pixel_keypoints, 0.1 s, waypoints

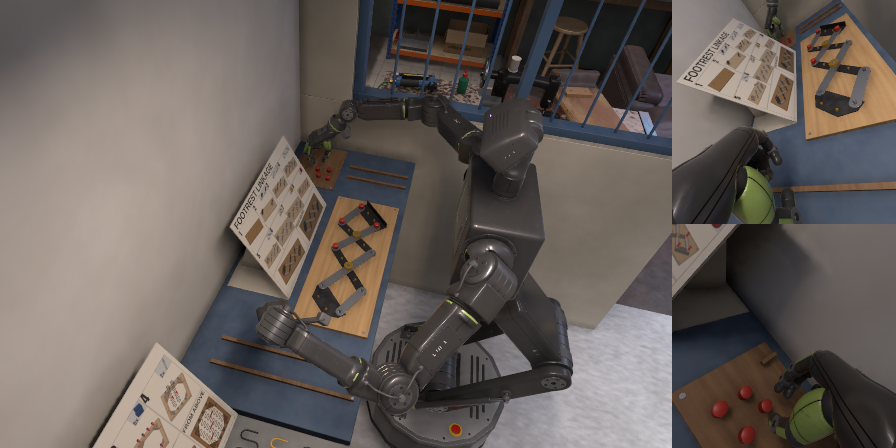R -66 -240 1768, -4 70 71, -99 4 -10, 24, tips 15 27 125, 24 66 126, 7 67 125, -10 40 66, -21 39 59. L -132 267 1174, -4 70 71, 17 71 -69, 18, tips 17 -24 106, 17 -70 108, 6 -43 74, -10 -40 66, -21 -39 60. Base. Camera 1950, 4 -70 -71

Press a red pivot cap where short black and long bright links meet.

R482367502488406502474408502t500499499i500500500m500501500r500500499l499500500 L444618500447671498445648502t500501500i500499500m500500500r500500500l499499499 B500500500
